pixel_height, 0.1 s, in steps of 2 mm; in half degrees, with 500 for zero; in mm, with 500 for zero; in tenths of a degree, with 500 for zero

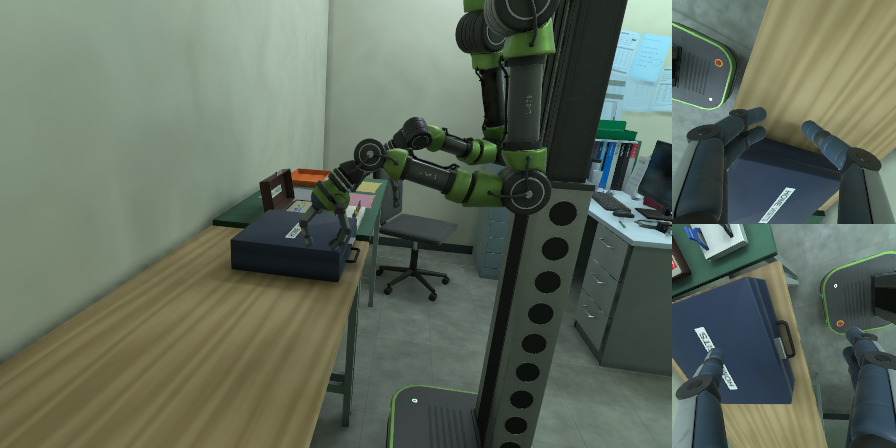R 141 327 1315, -18 98 7, 92 20 -35, 126, tips 0 -76 146, 12 74 146, -12 74 147. L -18 358 950, -15 99 2, -97 -14 -19, 38, tips 0 28 145, 12 -27 147, -12 -27 146. Base. Camera 1356, 1 31 95, 100 -5 0

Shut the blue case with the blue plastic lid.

done
